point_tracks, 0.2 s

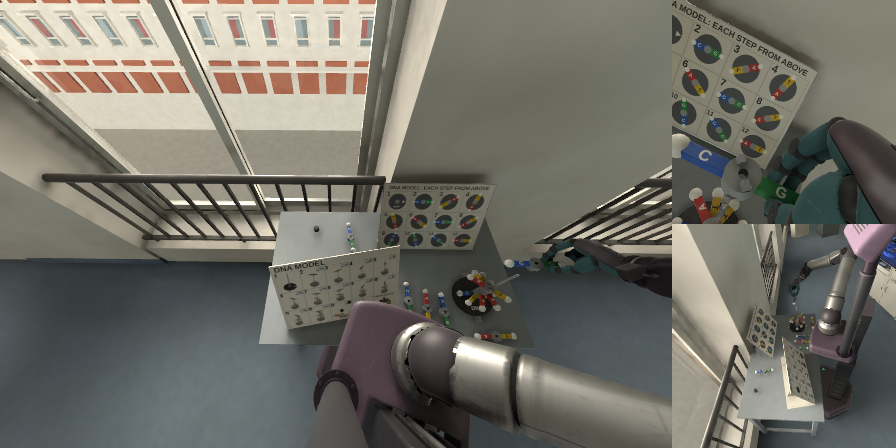R 580 108 604, -23 49 84, 4 -86 51, 10, tips 16 35 124, 24 59 126, 6 59 125, -11 43 56, -22 42 51. Base. Camera 922, 0 -51 -86
0: (605.2, 244.8, 0.503)
1: (552.5, 268.2, 0.597)
2: (547.5, 257.8, 0.612)
3: (0.016, 0.035, 0.124)
4: (0.024, 0.059, 0.126)
5: (0.006, 0.059, 0.125)
6: (-0.011, 0.043, 0.056)
7: (-0.022, 0.042, 0.051)
base: (0.000, 0.000, 0.000)

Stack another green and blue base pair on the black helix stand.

0: (605.2, 244.8, 0.503)
1: (551.6, 266.5, 0.599)
2: (548.3, 259.4, 0.610)
3: (0.017, 0.045, 0.121)
4: (0.023, 0.053, 0.124)
5: (0.005, 0.054, 0.123)
6: (-0.010, 0.043, 0.056)
7: (-0.021, 0.041, 0.051)
